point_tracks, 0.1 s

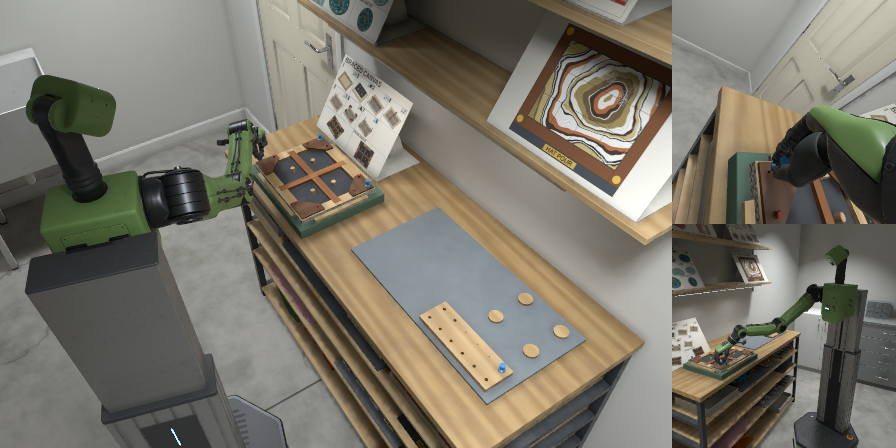R -269 -241 1987, 19 64 74, 3 -76 65, 1, tips 15 38 125, 24 54 126, 6 54 125, -10 42 57. Base. Camera 1294, -6 -72 -70
0: (247.5, 127.6, 1.898)
1: (257.6, 156.1, 1.980)
2: (258.3, 152.0, 1.993)
3: (0.015, 0.038, 0.125)
4: (0.024, 0.054, 0.126)
5: (0.006, 0.054, 0.125)
6: (-0.010, 0.042, 0.057)
base: (0.000, 0.000, 0.000)

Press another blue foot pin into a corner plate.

0: (247.7, 127.6, 1.898)
1: (257.7, 156.0, 1.980)
2: (258.4, 152.1, 1.993)
3: (0.015, 0.045, 0.122)
4: (0.023, 0.050, 0.124)
5: (0.006, 0.051, 0.124)
6: (-0.010, 0.042, 0.058)
